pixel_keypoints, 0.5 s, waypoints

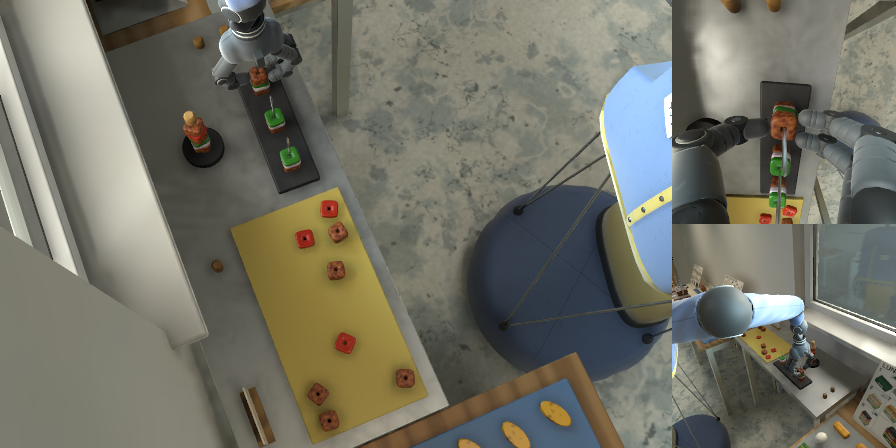R -146 -280 1405, 0 27 96, 93 -36 11, 32, tips 0 -28 159, 15 26 160, -15 26 160. Base. Camera 1342, 0 -28 -96

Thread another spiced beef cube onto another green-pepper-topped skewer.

R416227495407283496437267496t500496500i500504500m500505500 B500500500
